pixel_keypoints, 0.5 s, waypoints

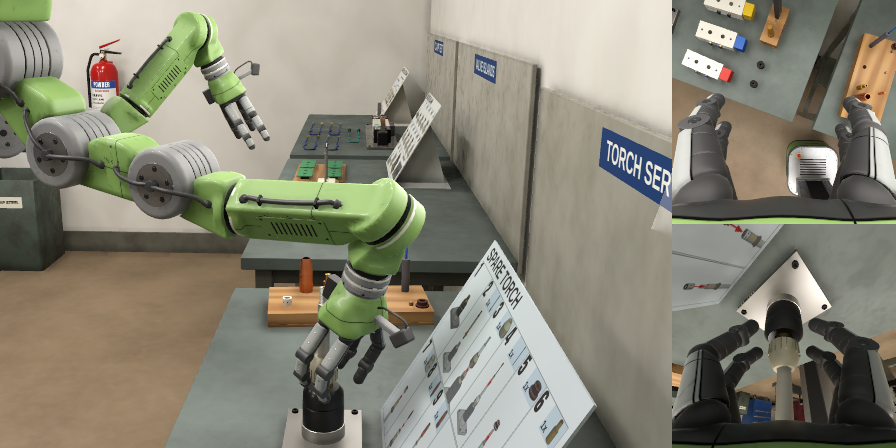R -3 207 1061, -25 85 45, -65 19 -73, 55, tips 18 -35 146, 18 35 147, -18 35 147, -18 -35 146. L -191 -201 1755, 43 82 37, 30 26 -92, 126, tips 18 74 147, 18 -74 147, -18 -74 147, -18 74 147. Base. Camera 1363, 1 -97 -26

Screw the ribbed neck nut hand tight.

R530604534501702519499738503t500500500i500500500m500500500r500500500 L389295500421373500408358500i500500500r500500500 B500500500
